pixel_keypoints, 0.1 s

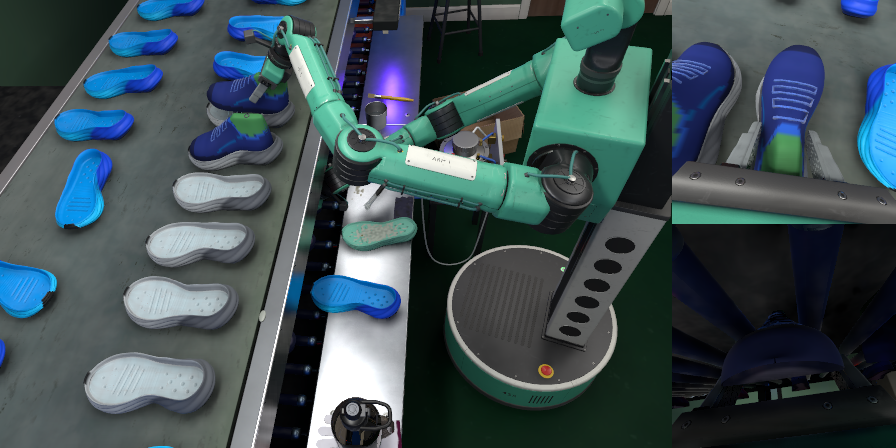R -130 -59 1630, -64 37 67, -16 79 -59, 89. L -208 -353 1305, -56 44 70, 12 -79 59, 53. Base. Camera 1920, -11 -61 -78

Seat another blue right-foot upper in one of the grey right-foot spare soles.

R482450502463456500456490504 L434256505421294507416317511 B500500500
